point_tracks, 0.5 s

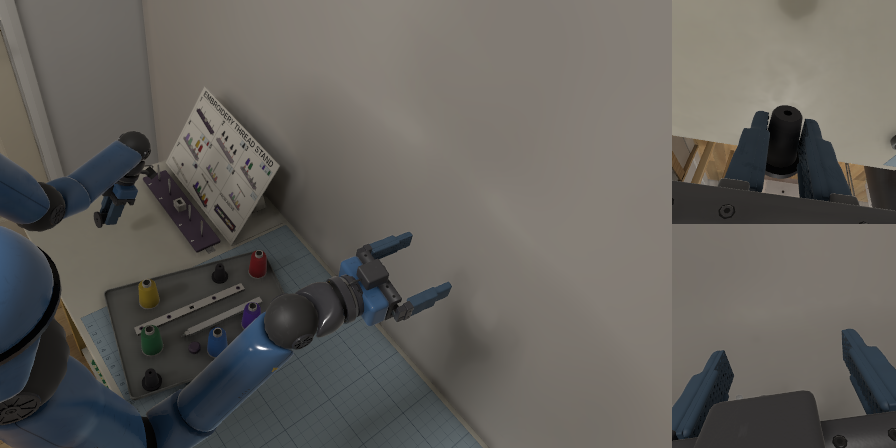R 133 64 821, 87 -32 37, 48 70 -53, 94. L -601 -22 1407, -48 75 45, 61 65 -45, 27. Base. Camera 1198, 17 -66 -73
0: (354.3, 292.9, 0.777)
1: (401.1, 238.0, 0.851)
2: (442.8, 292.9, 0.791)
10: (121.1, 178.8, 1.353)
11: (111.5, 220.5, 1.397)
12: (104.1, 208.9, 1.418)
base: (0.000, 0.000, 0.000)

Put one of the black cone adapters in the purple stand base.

0: (354.4, 293.0, 0.777)
1: (401.2, 238.1, 0.851)
2: (442.9, 293.0, 0.791)
10: (119.4, 168.6, 1.328)
11: (108.6, 210.2, 1.373)
12: (102.7, 201.1, 1.390)
